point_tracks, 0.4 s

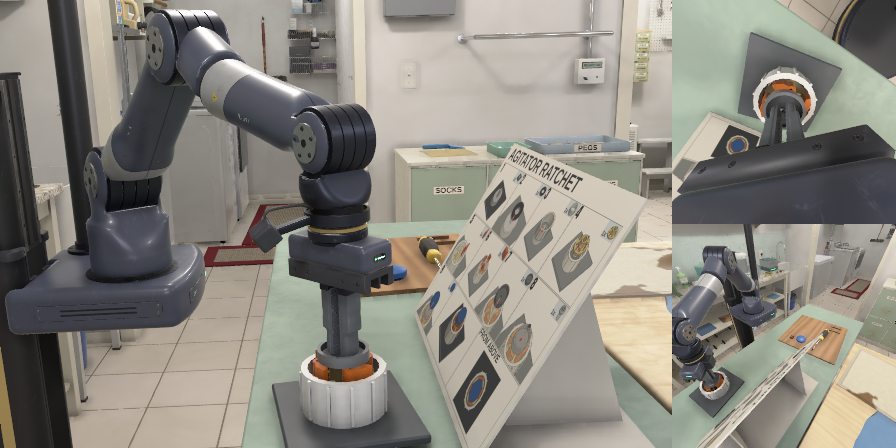R 8 131 744, 4 97 23, -73 -13 67, 9. Base. Camera 1269, -3 -97 -23
0: (337.1, 236.2, 0.716)
1: (351.8, 345.2, 0.734)
2: (332.2, 338.8, 0.754)
base: (0.000, 0.000, 0.000)

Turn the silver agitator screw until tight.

0: (336.4, 235.4, 0.716)
1: (340.2, 345.0, 0.734)
2: (341.3, 337.5, 0.754)
